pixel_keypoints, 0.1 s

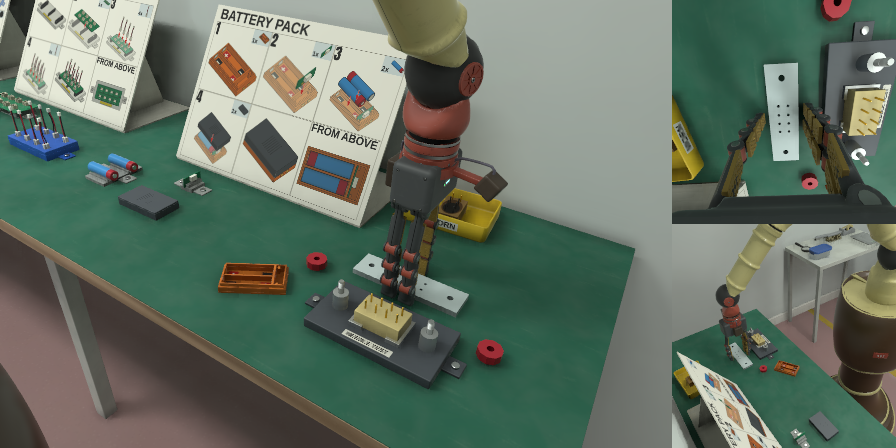R 102 68 694, -5 84 54, -56 43 -71, 57. Base. Camera 452, 4 -84 -55

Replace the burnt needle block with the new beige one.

R585459500583558490564589511
